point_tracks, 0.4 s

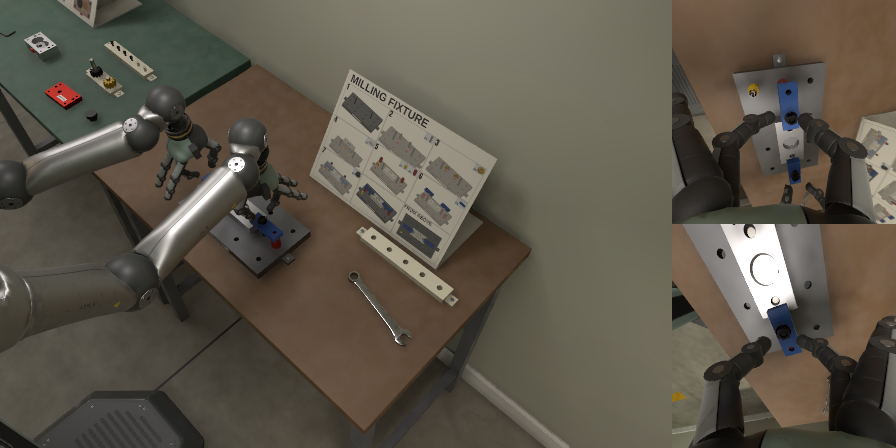R -171 -31 1312, 0 59 81, 85 -43 31, 29, tips 0 -24 145, 23 101 131, 0 22 147, -23 101 131. L -318 -131 1372, 11 48 87, 80 -57 21, 26, tips 0 26 144, 23 -101 130, 0 -18 145, -23 -102 130. Base. Camera 1158, 0 -59 -81
0: (253.9, 174.7, 1.215)
1: (250.2, 213.9, 1.305)
2: (269.2, 205.0, 1.320)
3: (0.000, -0.024, 0.145)
4: (0.023, 0.101, 0.131)
5: (0.000, 0.022, 0.147)
6: (-0.023, 0.101, 0.131)
10: (183.9, 137.1, 1.267)
11: (209.1, 162.5, 1.377)
12: (192.8, 173.0, 1.367)
13: (0.000, 0.026, 0.144)
14: (0.023, -0.101, 0.130)
15: (0.000, -0.018, 0.145)
16: (-0.023, -0.102, 0.130)
base: (0.000, 0.000, 0.000)

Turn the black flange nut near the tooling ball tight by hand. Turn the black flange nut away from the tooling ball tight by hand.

0: (254.0, 174.7, 1.215)
1: (250.1, 214.1, 1.305)
2: (269.3, 205.1, 1.320)
4: (0.023, 0.103, 0.129)
6: (-0.023, 0.104, 0.128)
10: (205.4, 137.0, 1.283)
11: (222.6, 167.7, 1.390)
12: (206.4, 178.3, 1.370)
13: (0.000, 0.024, 0.145)
14: (0.023, -0.102, 0.129)
15: (0.000, -0.022, 0.146)
16: (-0.023, -0.103, 0.129)
